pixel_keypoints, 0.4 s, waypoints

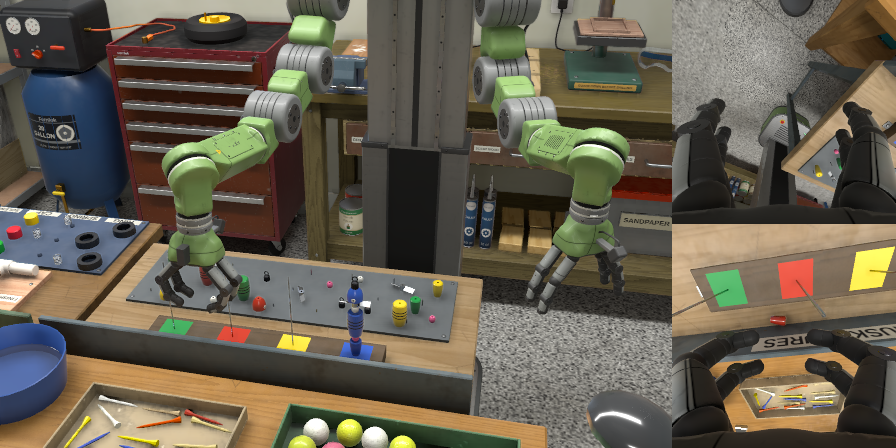R -240 144 1248, -1 92 40, 95 14 -29, 47, tips 18 -32 132, 18 31 131, -18 31 131, -18 -31 130. L 410 117 1202, 3 87 50, -95 18 -26, 126, tips 18 74 147, 18 -74 147, -18 -74 147, -18 74 147. Base. Camera 871, -2 -87 -50

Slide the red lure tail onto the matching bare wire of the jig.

R347532494337616498374624502t500500499i500501500m500501500r500499500 L746510500 B500500500
